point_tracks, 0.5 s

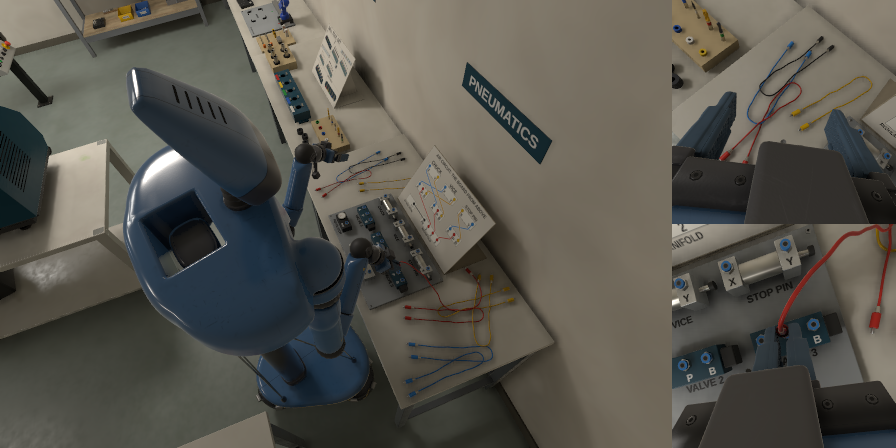R 224 157 1369, 63 34 70, 21 80 -57, 11. L -1 -297 1522, 50 -18 85, 81 43 -39, 94. Base. Camera 2134, -10 -57 -82
0: (377.2, 256.3, 1.285)
1: (393.6, 261.4, 1.378)
2: (396.1, 268.6, 1.360)
10: (319.2, 152.3, 1.420)
11: (346.0, 156.8, 1.499)
12: (323.8, 147.1, 1.544)
base: (0.000, 0.000, 0.000)

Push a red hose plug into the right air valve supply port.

0: (377.7, 259.7, 1.305)
1: (394.2, 265.8, 1.395)
2: (395.8, 270.4, 1.383)
10: (319.2, 152.2, 1.420)
11: (346.0, 156.7, 1.499)
12: (323.8, 147.1, 1.544)
